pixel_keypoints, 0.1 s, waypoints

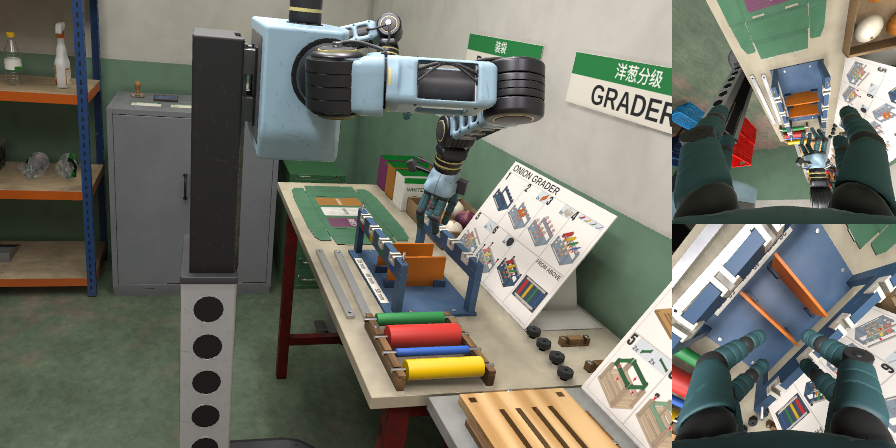R 220 -6 1351, -13 83 54, 54 -40 74, 36, tips 19 -26 131, 19 26 131, -19 26 131, -19 -25 131. L 123 -298 1574, -9 99 -5, 100 9 3, 112, tips 19 66 131, 19 -66 131, -19 -66 131, -19 66 131. Base. Camera 620, 10 -93 -35

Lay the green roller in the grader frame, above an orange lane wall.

R607447449594533437597513450i500501500m500500500r500500500 L549264500570334500521327500 B501500500
